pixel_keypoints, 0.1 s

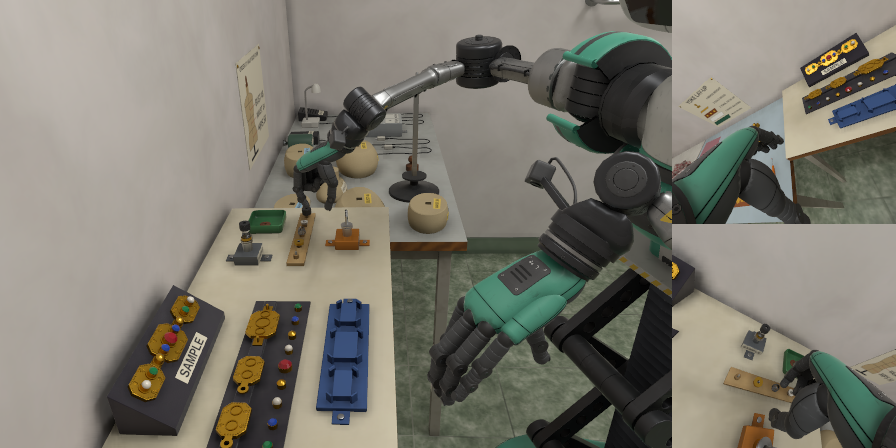R -40 -43 1074, 5 88 47, -94 -11 32, 20, tips 15 22 124, 15 69 125, 7 43 74, -10 40 66, -22 39 59. L 161 147 550, 4 88 47, 97 -15 19, 96, tips 15 12 123, 21 -106 124, 4 -106 125, -12 -107 122, -28 -104 102. Base. Camera 1388, -5 -88 -47

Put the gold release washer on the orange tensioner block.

R464394502476478503461476501t500504499i500497499m499500500r500500499l501500500 L664564500 B500500500
